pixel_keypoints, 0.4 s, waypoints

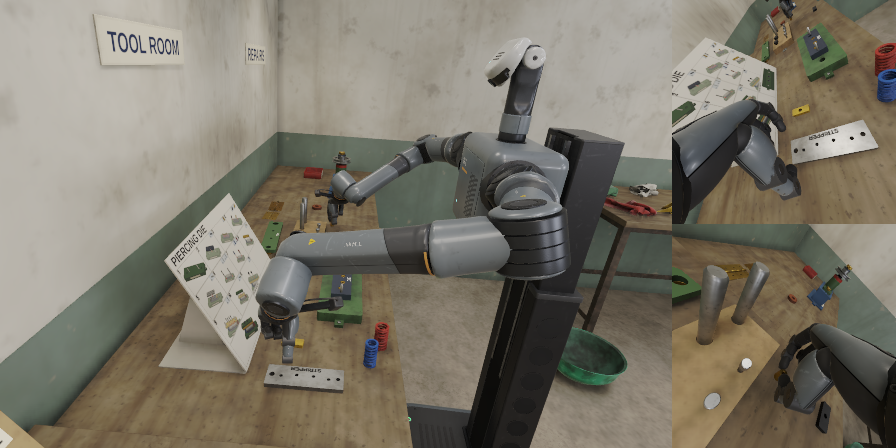R -14 -6 1535, -7 92 39, -9 -39 92, 1, tips 17 32 108, 25 55 110, 6 44 67, -13 40 59. L -103 243 773, -5 93 35, 28 35 -89, 35, tips 17 -12 112, 27 -82 113, 6 -44 75, -13 -40 67. Base. Camera 633, 6 -92 -38

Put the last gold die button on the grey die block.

R499438490497483494495482487t502508497i500493496m500501496r500501498 L447603500449696497445667504t500501501i500500500m500500500r500500500 B500500500
